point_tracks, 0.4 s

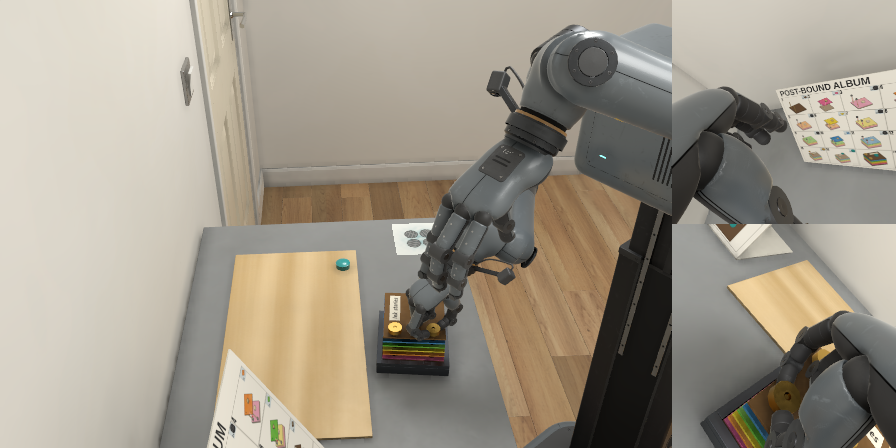R 176 200 1311, 5 83 56, -94 22 -25, 9, tips 17 27 108, 25 62 109, 6 44 65, -13 42 57. L 153 32 800, 3 82 58, 79 -37 49, 96, tips 17 13 122, 29 -106 123, 6 -107 125, -18 -107 121. Base. Camera 1858, -3 -82 -58
0: (432.4, 280.4, 1.243)
1: (437.4, 329.1, 1.314)
2: (423.1, 333.2, 1.307)
3: (0.017, 0.027, 0.108)
4: (0.025, 0.062, 0.109)
5: (0.006, 0.044, 0.065)
6: (-0.013, 0.042, 0.057)
10: (480.3, 159.0, 0.731)
11: (505.2, 232.0, 0.828)
12: (433.5, 272.1, 0.772)
13: (0.017, 0.013, 0.122)
14: (0.029, -0.106, 0.123)
15: (0.006, -0.107, 0.125)
16: (-0.018, -0.107, 0.121)
base: (0.000, 0.000, 0.000)

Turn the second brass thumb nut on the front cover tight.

0: (435.6, 280.0, 1.243)
1: (437.9, 331.6, 1.308)
2: (427.2, 329.6, 1.314)
3: (0.018, 0.035, 0.105)
4: (0.024, 0.053, 0.105)
5: (0.006, 0.044, 0.064)
10: (479.7, 159.4, 0.731)
11: (504.6, 232.4, 0.828)
12: (432.9, 272.5, 0.772)
